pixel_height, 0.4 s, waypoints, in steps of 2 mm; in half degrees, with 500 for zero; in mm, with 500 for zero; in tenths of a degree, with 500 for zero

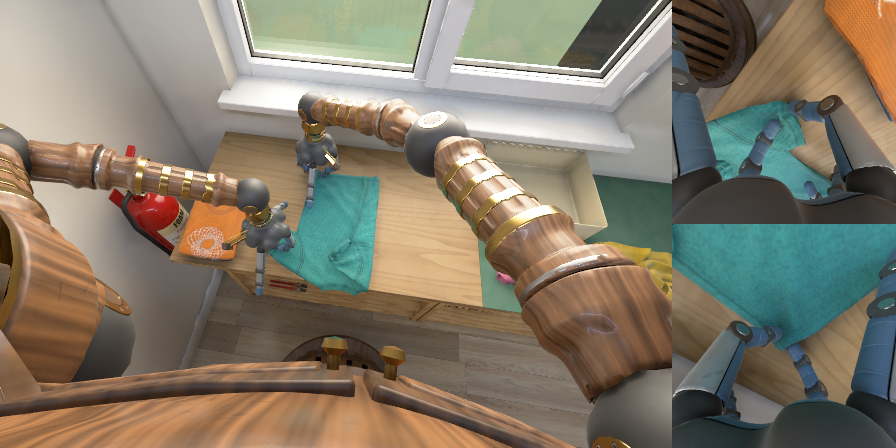R -62 852 658, 0 100 0, -99 0 16, 18, tips 0 -18 178, 145 0 159, 0 19 179, -146 0 157. L -190 852 374, 0 100 0, -99 0 17, 24, tips 0 22 179, 146 0 157, 0 -22 178, -146 0 158. Base. Camera 1711, 0 88 47, 100 0 0

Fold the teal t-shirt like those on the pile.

R318172428500500501485t500507500i501500499m500491499r500500500 L274246429500500501486t500492500i500500500m500507501r500500500 B500500500
